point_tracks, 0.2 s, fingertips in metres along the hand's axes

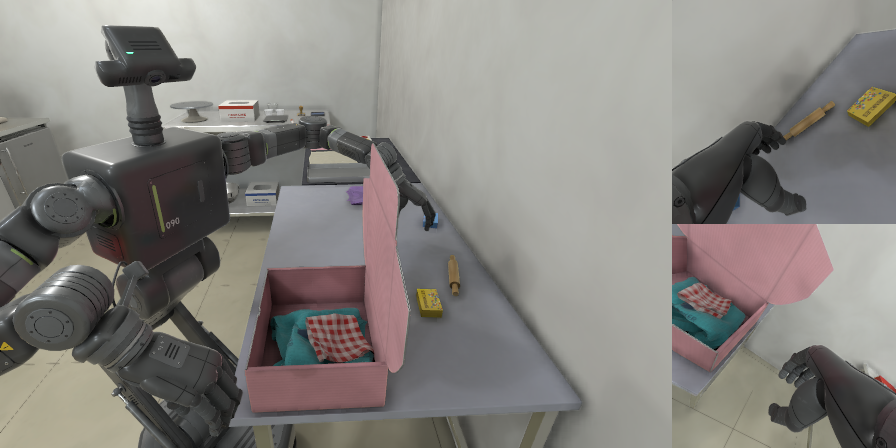R -183 251 490, 1 89 46, 100 -3 2, 39, tips 15 20 124, 21 73 125, 4 74 125, -12 74 121, -27 76 109. L 228 1 1077, 0 89 46, -97 -11 22, 80, tips 15 1 125, 21 -94 125, 4 -94 126, -12 -95 122, -28 -96 107. Base. Camera 635, 0 -89 -46
0: (184.3, 341.5, 0.434)
1: (181.0, 406.0, 0.489)
2: (223.8, 404.3, 0.491)
3 thumb: (0.015, 0.020, 0.124)
4 index: (0.021, 0.073, 0.125)
5 middle: (0.004, 0.074, 0.125)
6 ring: (-0.012, 0.074, 0.121)
7 little: (-0.027, 0.076, 0.109)
10: (414.1, 186.4, 1.021)
11: (393.7, 221.7, 1.087)
12: (427.1, 225.2, 1.066)
13 thumb: (0.015, 0.001, 0.125)
14 index: (0.021, -0.094, 0.125)
15 middle: (0.004, -0.094, 0.126)
16 ring: (-0.012, -0.095, 0.122)
17 little: (-0.028, -0.096, 0.107)
base: (0.000, 0.000, 0.000)

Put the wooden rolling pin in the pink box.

0: (183.7, 341.3, 0.434)
1: (180.6, 405.8, 0.489)
2: (223.2, 404.2, 0.491)
6 ring: (-0.012, 0.074, 0.122)
10: (417.7, 187.7, 1.017)
11: (397.0, 223.0, 1.083)
12: (430.6, 226.6, 1.061)
13 thumb: (0.015, 0.000, 0.125)
17 little: (-0.027, -0.095, 0.106)
